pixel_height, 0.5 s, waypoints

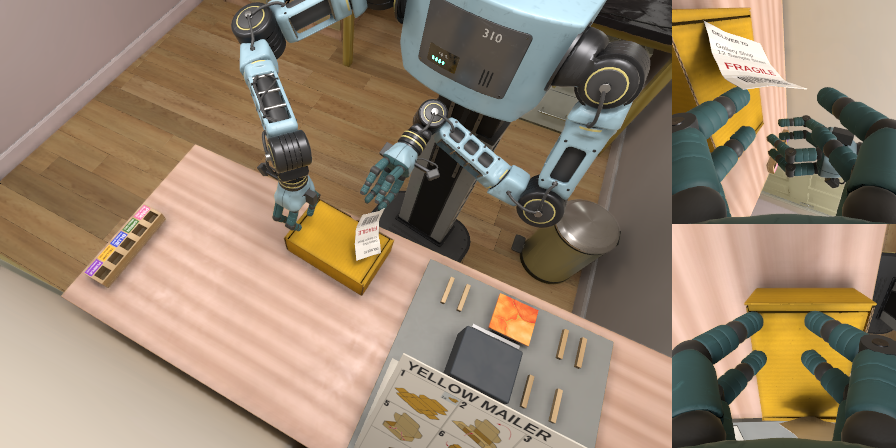R -87 781 445, -2 100 -3, 55 4 84, 31, tips 18 -23 131, 19 24 131, -19 23 131, -19 -23 131. L 86 733 462, -57 34 -75, -20 -94 -27, 51, tips 19 33 131, 19 -34 131, -19 -33 131, -19 33 131. Base. Camera 911, 0 88 48, 100 0 0

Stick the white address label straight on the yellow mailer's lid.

R291209134501500500501t500500500i500501500m500501499r500499500 L353199179500508500501t500500500i500499500m500500500r500500500 B500500500
